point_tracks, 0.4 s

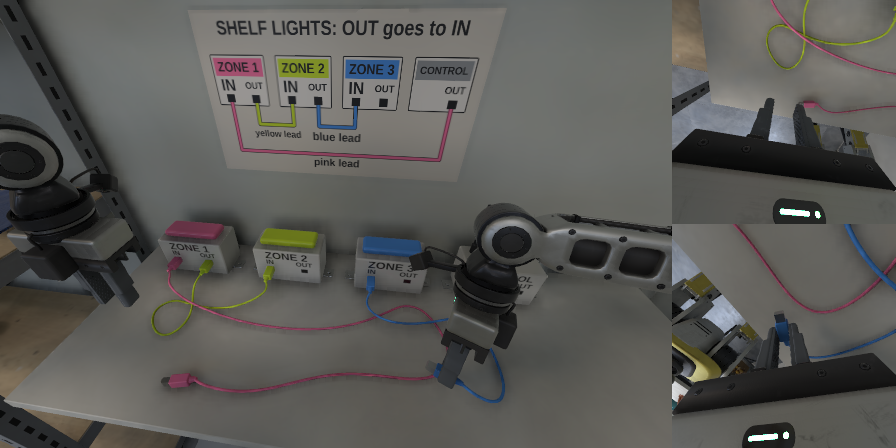R 157 204 380, -17 93 34, 51 -21 83, 15. L -310 100 386, 0 81 59, 99 8 -11, 28. Base. Head -3 36. Camera 452, 0 -81 -59
0: (477.9, 297.5, 0.340)
1: (446.1, 378.2, 0.366)
2: (450.4, 361.6, 0.395)
10: (66.0, 225.1, 0.315)
11: (130.7, 295.6, 0.383)
12: (100.0, 291.9, 0.389)
base: (0.000, 0.000, 0.000)
head: (-0.054, 0.629)

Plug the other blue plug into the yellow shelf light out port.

0: (394.9, 270.6, 0.370)
1: (369.0, 332.1, 0.423)
2: (378.9, 327.9, 0.433)
10: (66.3, 225.0, 0.316)
11: (130.8, 295.4, 0.384)
12: (100.1, 291.8, 0.389)
